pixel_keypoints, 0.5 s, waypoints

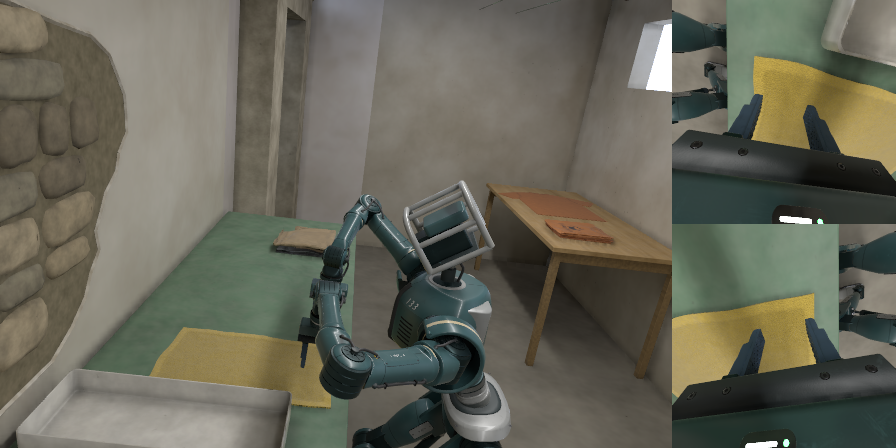R -37 294 1528, -16 94 31, 99 17 -1, 54. L -54 369 1295, -16 94 31, -99 -17 1, 54. Base. Camera 866, 10 -95 -31

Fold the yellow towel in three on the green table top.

R506617511489665511511671511 L500682513480736513506743513 B500500500
